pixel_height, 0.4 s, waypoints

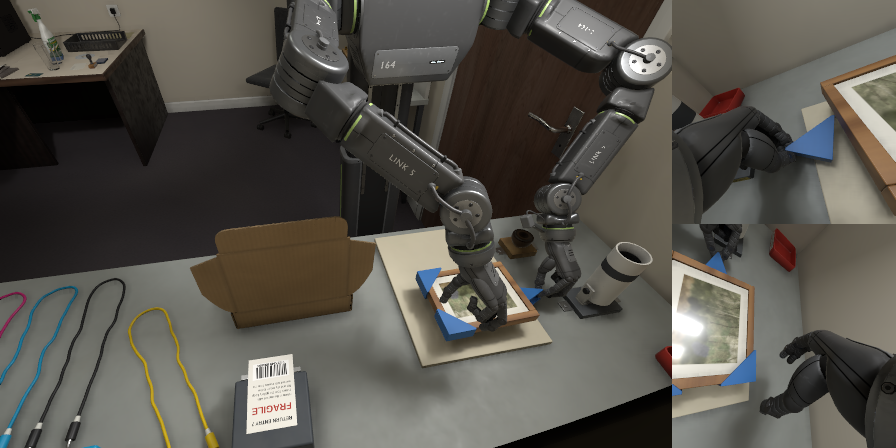R 223 497 318, -28 96 -7, 84 21 -50, 61, tips 13 2 105, 20 76 106, 5 76 106, -8 34 56, -18 33 50. L 454 609 438, -27 95 -14, -45 0 89, 0, tips 12 -34 104, 20 -44 105, 5 -44 104, -8 -35 50, -18 -34 45. Base. Camera 650, 0 68 73, 100 0 0

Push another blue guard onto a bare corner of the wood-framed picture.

R464309153500500500501t500500500i500500500m500500500r499500500l500500499 L514266042522547495500t502495499i499504499m500502499r500499499l500500500 B500500500
